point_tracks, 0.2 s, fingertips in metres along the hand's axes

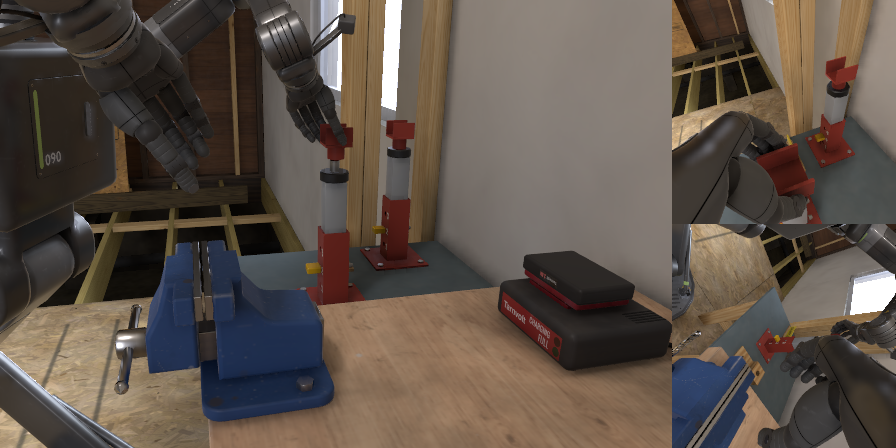R -149 -52 524, 48 78 41, -33 -27 90, 68, tips 15 6 124, 21 88 125, 4 88 125, -13 89 122, -27 89 109. L 2 -163 990, 46 79 40, 22 33 -92, 43, tips 15 -16 124, 21 -74 126, 4 -74 125, -12 -74 122, -28 -70 109. Base. Camera 501, 2 -95 -32
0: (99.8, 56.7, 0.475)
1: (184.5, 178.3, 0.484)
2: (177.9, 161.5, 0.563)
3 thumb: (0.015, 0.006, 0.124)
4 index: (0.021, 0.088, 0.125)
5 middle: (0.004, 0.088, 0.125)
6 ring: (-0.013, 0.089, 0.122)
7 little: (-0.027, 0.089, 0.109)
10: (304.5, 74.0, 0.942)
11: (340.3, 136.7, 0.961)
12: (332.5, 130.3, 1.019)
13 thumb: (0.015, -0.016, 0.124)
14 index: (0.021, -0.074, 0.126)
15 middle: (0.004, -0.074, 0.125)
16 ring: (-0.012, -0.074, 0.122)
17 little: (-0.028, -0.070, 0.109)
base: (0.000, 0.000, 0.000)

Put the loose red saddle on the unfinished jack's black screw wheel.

0: (99.7, 56.7, 0.475)
1: (184.5, 178.2, 0.484)
2: (177.9, 161.4, 0.564)
3 thumb: (0.015, 0.005, 0.124)
4 index: (0.020, 0.089, 0.125)
7 little: (-0.028, 0.091, 0.109)
10: (304.0, 76.9, 0.944)
11: (338.8, 138.5, 0.970)
12: (332.9, 133.6, 1.014)
13 thumb: (0.015, -0.033, 0.121)
14 index: (0.021, -0.065, 0.123)
15 middle: (0.004, -0.068, 0.124)
16 ring: (-0.013, -0.071, 0.121)
base: (0.000, 0.000, -0.001)
